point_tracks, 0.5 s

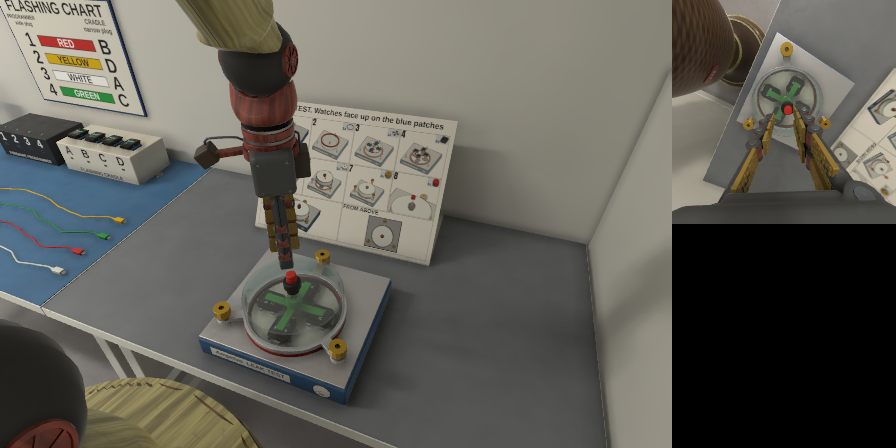R -77 36 620, 3 79 62, -17 -61 78, 31. Base. Camera 1393, -3 -79 -61
0: (274.3, 179.1, 0.545)
1: (284.9, 258.1, 0.600)
2: (282.5, 236.2, 0.639)
base: (0.000, 0.000, 0.000)

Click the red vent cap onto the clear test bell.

0: (259.2, 146.7, 0.494)
1: (273.3, 248.6, 0.528)
2: (269.9, 205.0, 0.606)
